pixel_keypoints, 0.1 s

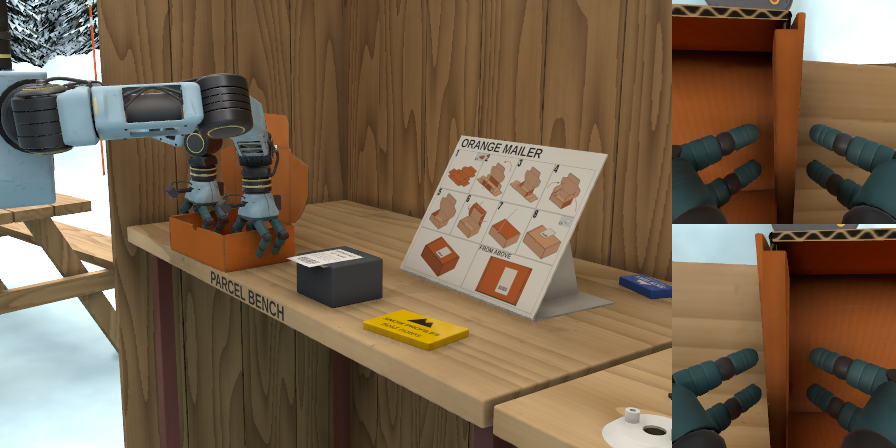R -157 67 1684, 3 98 18, -60 -13 79, 40, tips 19 -28 112, 19 28 112, -19 28 112, -19 -28 112. L -306 27 1878, -4 96 26, -60 -23 77, 40, tips 19 28 113, 19 -28 112, -19 -28 112, -19 28 112. Base. Camera 1289, 0 -98 -20

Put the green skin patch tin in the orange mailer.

R421457499432546498415538501t500494506i500507507m500507507r500493507 L367436499360507501374518498t500506506i500493508m500493508r500507508 B500500500
